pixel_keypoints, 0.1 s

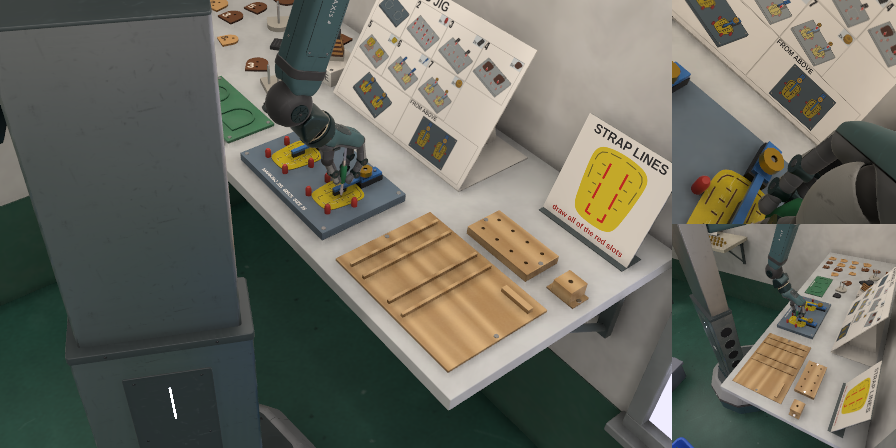R 10 -89 1477, -2 74 67, 85 -34 40, 2, tips 14 38 124, 24 52 125, 6 57 125. Base. Camera 1823, 2 -74 -67

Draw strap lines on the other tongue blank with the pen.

R509345502503427503510423501t499507498i499499499m501493497 B500500500
